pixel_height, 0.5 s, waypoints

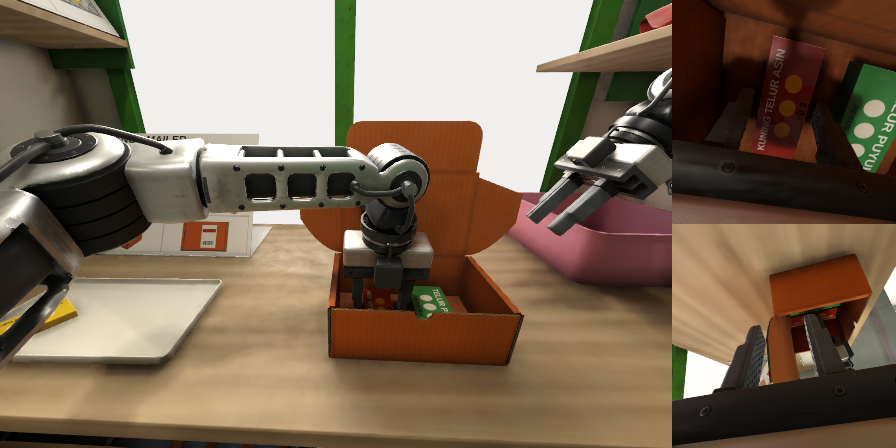R 314 134 368, -59 81 3, -6 0 -100, 38. L 67 261 334, 1 98 17, 100 0 -6, 56. Base. Head 6 21. Camera 291, 0 36 93, 100 0 0

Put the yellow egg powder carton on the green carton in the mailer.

R548218158500500500500 L354245130500499500500 B500500500
